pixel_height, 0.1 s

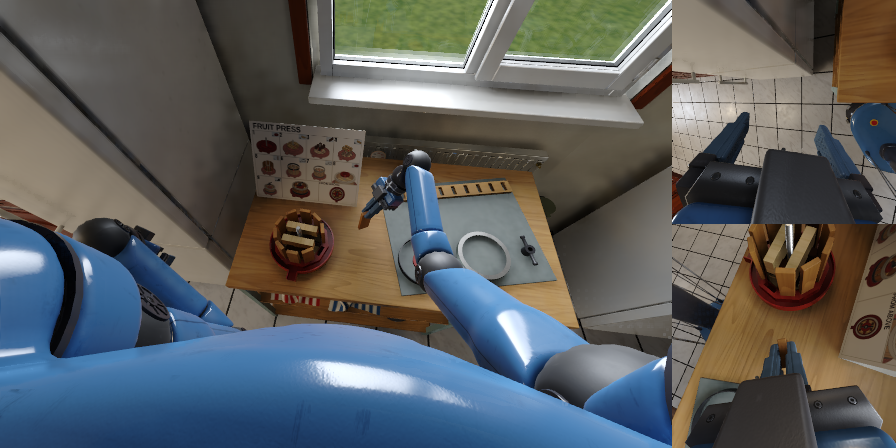R 106 740 442, -53 82 -21, -37 0 93, 11. L -476 617 253, -30 92 27, 87 38 -32, 94. Base. Camera 910, 0 88 48, 100 0 0

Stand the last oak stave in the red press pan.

R359218164499482501489 L148251293 B500500500
